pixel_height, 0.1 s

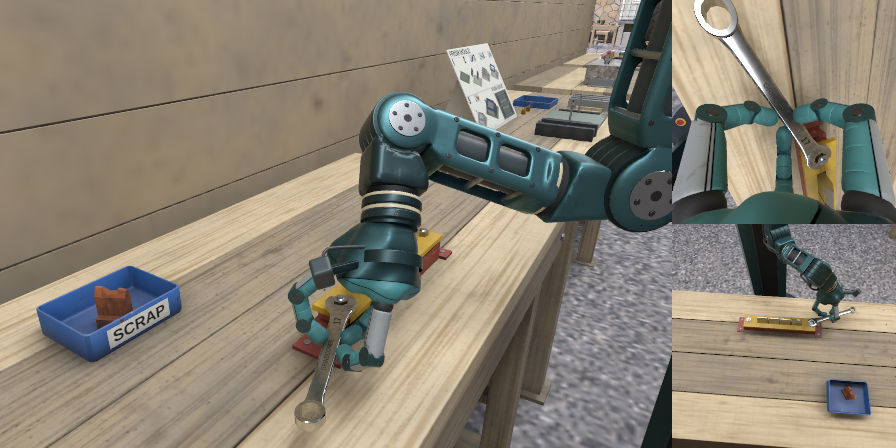R 2 343 449, -36 93 0, -30 -12 95, 18, tips 0 -16 135, 18 10 138, -13 7 134. Base. Camera 389, 0 40 92, 100 -1 0

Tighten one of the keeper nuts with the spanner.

R334346046500500500485t500501499i493496496m502499499 B500500500
